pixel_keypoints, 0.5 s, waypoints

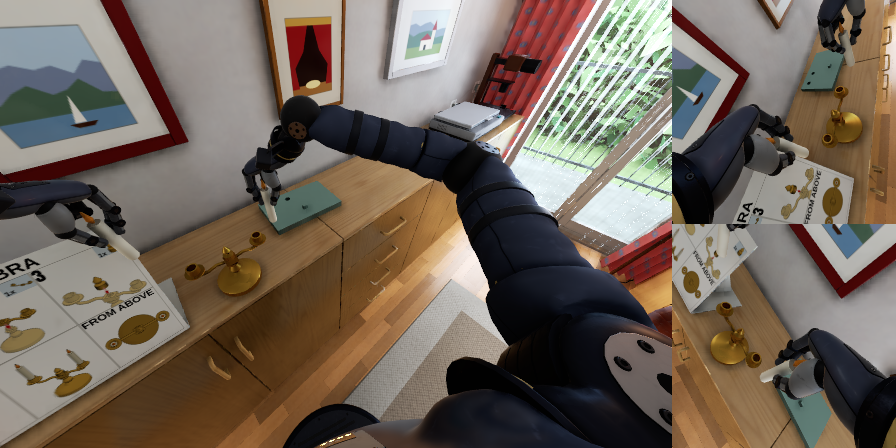R -165 -59 539, -1 70 71, -94 -25 23, 12, tips 15 32 124, 23 59 125, 6 59 125, -10 43 56, -22 42 51. L -402 17 393, -1 66 75, -10 75 -66, 12, tips 15 -31 124, 24 -59 125, 6 -58 125, -10 -43 56, -22 -42 51. Base. Camera 596, 0 -71 -71

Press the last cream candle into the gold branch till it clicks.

R393417542412481540404479532t502513496i498491497m500494497r500500500l500500500 L296465761329534714336523688t501488497i499507498m500505498r500500499l500500500 B500500500
